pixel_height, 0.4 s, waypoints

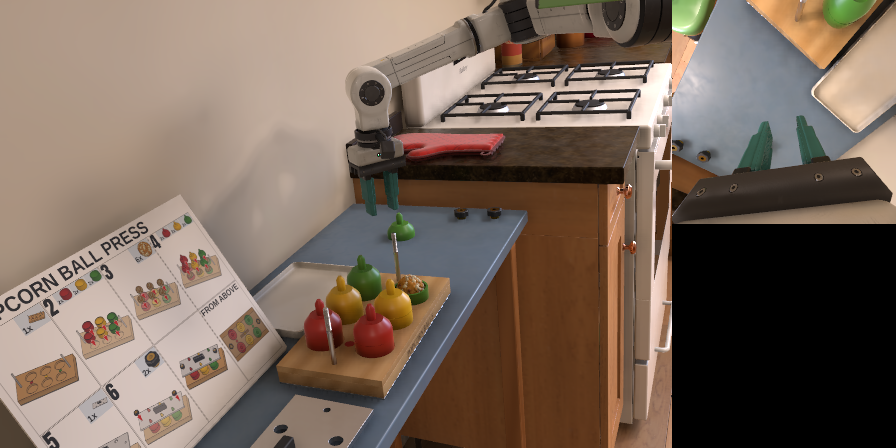R 22 473 1290, -1 100 0, -92 -1 -40, 36. Base. Camera 598, -5 36 93, 99 14 0

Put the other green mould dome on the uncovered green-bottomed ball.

R394195098500500500500 B500500500
